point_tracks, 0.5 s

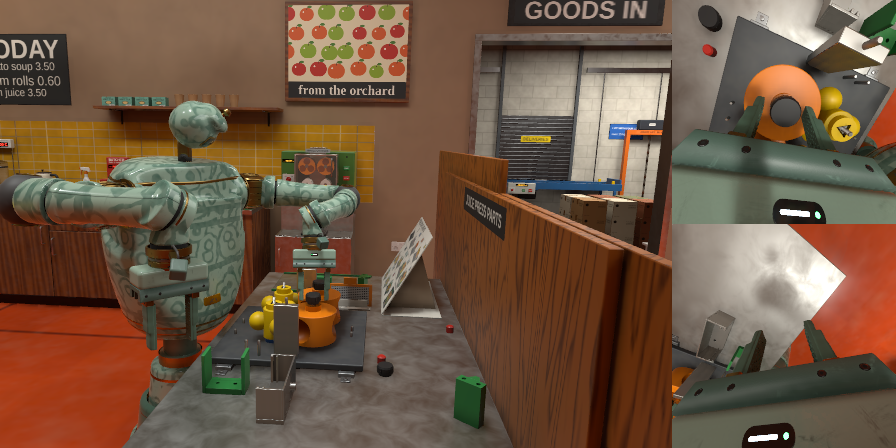R -267 183 787, -2 99 16, -76 9 -64, 54. L -58 188 1266, 0 99 -12, -100 -1 -7, 53. Base. Camera 1418, 2 -99 -17
0: (168.6, 263.6, 0.768)
1: (192.6, 330.2, 0.811)
2: (147.8, 341.0, 0.763)
10: (313.3, 249.1, 1.281)
11: (298.9, 294.9, 1.263)
12: (326.9, 294.9, 1.268)
base: (0.000, 0.000, 0.000)

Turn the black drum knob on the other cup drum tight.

0: (168.6, 263.6, 0.768)
1: (192.6, 330.2, 0.811)
2: (147.9, 341.0, 0.763)
10: (311.8, 250.1, 1.242)
11: (299.0, 297.0, 1.246)
12: (324.0, 292.7, 1.282)
